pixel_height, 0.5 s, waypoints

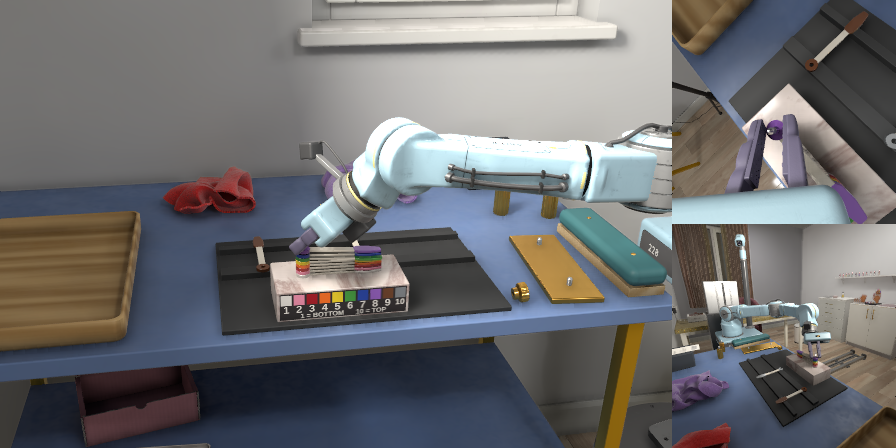R -36 441 938, -66 72 24, 39 5 92, 19. Camera 547, 0 41 91, 100 -1 0

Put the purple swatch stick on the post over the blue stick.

R306238105500500500515
